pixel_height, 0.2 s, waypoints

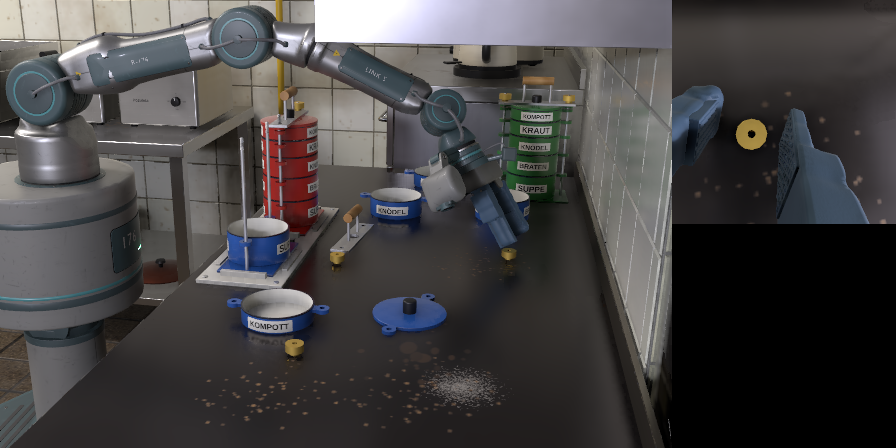R 300 459 1297, 45 83 -32, -58 -1 -82, 45. Base. Camera 505, 0 32 95, 100 0 0

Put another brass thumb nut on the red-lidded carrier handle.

R509238046500499499500 B500501500
